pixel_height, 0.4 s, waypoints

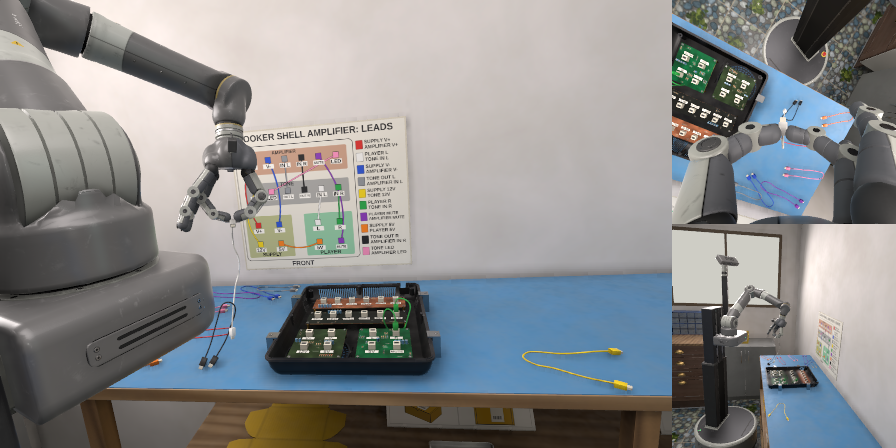R -233 126 776, -2 96 -28, -96 -10 -27, 4, tips 0 -16 158, 30 94 176, 0 12 160, -30 95 176. Base. Camera 437, -2 19 98, 100 8 0

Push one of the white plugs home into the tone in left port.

R251222291500500500496t500505497i500500500m500492496r500500500 B500500500
